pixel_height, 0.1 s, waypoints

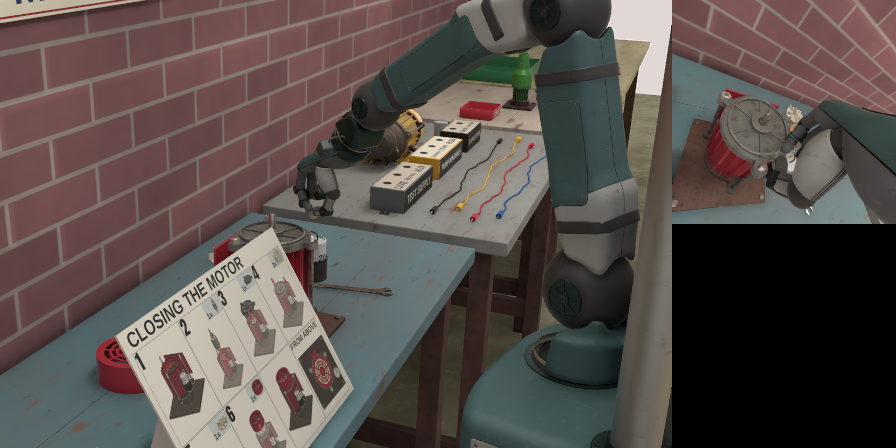R -26 490 1385, -7 100 -4, -59 -1 81, 2, tips 18 34 106, 18 58 108, 7 44 67. Base. Camera 720, 1 34 94, 100 -2 0

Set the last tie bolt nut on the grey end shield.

R312216227498509506498t500502499i500497499m500500500 B500500500
